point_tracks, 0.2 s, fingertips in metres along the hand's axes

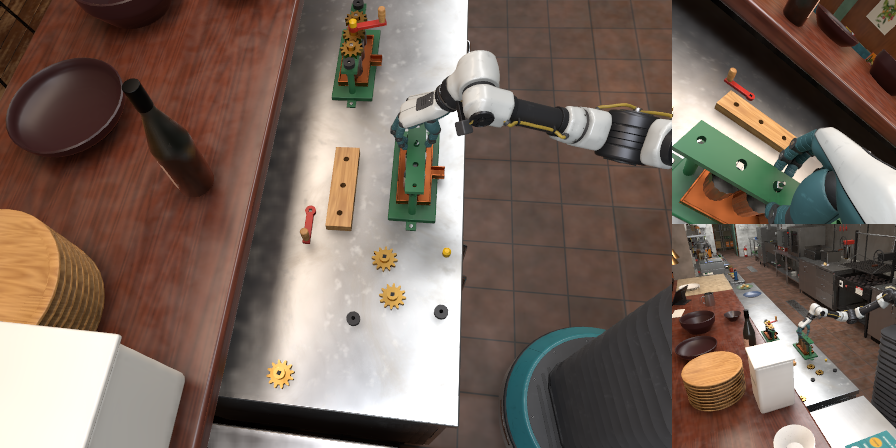R 175 -179 1119, 10 45 89, -99 -8 15, 34, tips 14 20 125, 24 69 126, 6 70 125, -10 43 56, -22 42 51. Base. Camera 1078, -11 -44 -89
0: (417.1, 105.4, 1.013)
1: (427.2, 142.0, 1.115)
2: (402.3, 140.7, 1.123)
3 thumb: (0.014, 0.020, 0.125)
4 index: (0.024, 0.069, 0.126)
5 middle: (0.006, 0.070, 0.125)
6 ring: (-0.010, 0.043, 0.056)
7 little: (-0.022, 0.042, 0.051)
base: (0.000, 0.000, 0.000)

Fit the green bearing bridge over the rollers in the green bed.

0: (416.7, 107.9, 1.019)
1: (423.4, 143.8, 1.122)
2: (405.6, 142.6, 1.129)
3 thumb: (0.017, 0.048, 0.117)
4 index: (0.022, 0.055, 0.122)
5 middle: (0.005, 0.055, 0.120)
6 ring: (-0.011, 0.042, 0.056)
7 little: (-0.021, 0.042, 0.051)
